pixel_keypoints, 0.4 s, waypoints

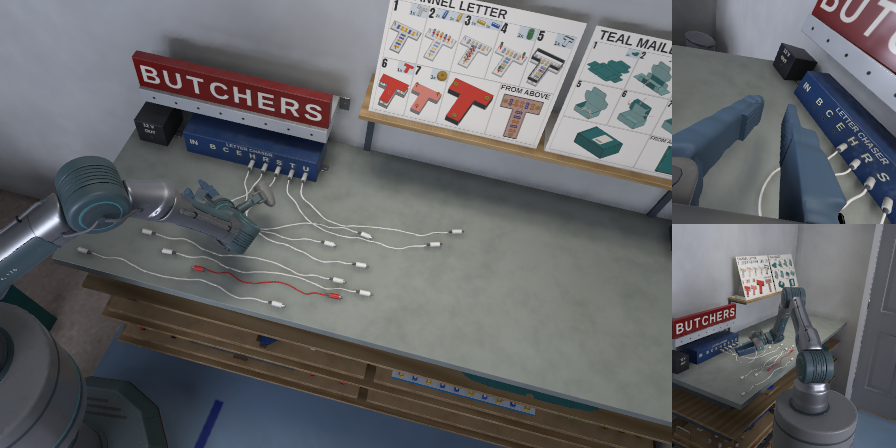R -354 -97 1444, -53 -47 71, 81 -54 24, 26. Base. Camera 1255, 7 -57 -82

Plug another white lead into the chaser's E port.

R374483499336480479348455486 B500500500
